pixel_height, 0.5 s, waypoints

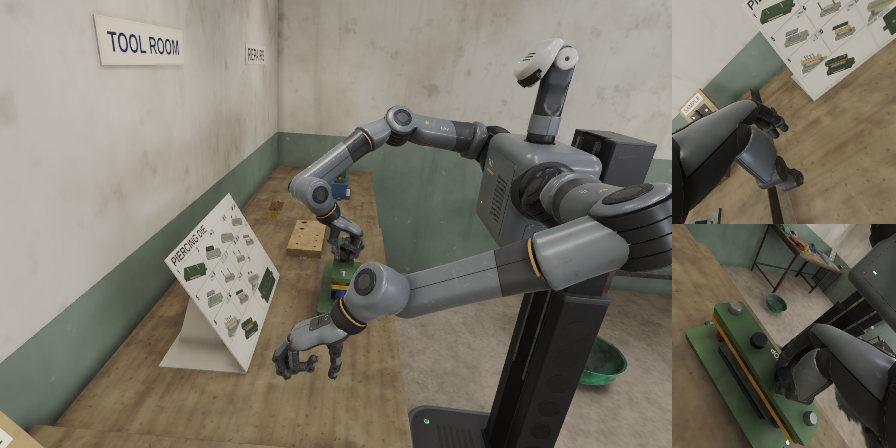R 51 493 977, -1 100 0, 93 1 37, 17, tips 11 28 123, 25 60 124, 6 64 124, -14 43 56. L -15 520 560, 0 100 0, 100 0 -6, 65, tips 17 -6 123, 27 -87 125, 6 -87 125, -13 -40 66. Base. Camera 633, 2 38 92, 100 -6 0

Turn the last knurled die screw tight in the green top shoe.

R343254140500496501510t501494500i501507500m500506500r500499502 L309369113t500500500i500500500m500499499r500500500 B500500500
